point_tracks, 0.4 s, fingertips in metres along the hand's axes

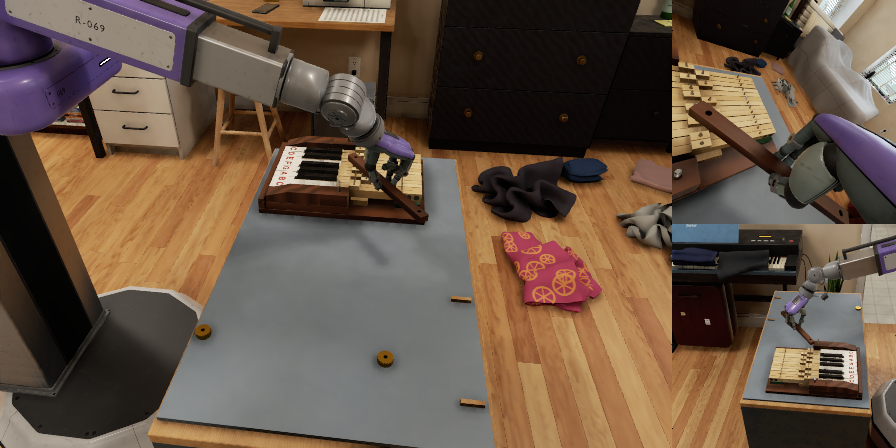R 99 -85 983, -1 79 61, 87 -29 39, 14, tips 15 32 122, 23 61 123, 7 61 123, -8 28 65, -17 31 56. Base. Camera 663, 0 -79 -61
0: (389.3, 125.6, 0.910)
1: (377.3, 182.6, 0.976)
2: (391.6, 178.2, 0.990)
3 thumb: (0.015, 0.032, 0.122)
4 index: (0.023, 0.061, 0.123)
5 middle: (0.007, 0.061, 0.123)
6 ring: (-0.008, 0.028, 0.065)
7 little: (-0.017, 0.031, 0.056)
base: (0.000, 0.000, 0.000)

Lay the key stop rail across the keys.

0: (368.8, 101.5, 0.996)
1: (362.2, 153.8, 1.068)
2: (371.2, 153.1, 1.070)
3 thumb: (0.016, 0.044, 0.117)
4 index: (0.023, 0.056, 0.121)
5 middle: (0.006, 0.054, 0.120)
6 ring: (-0.008, 0.028, 0.064)
7 little: (-0.016, 0.031, 0.057)
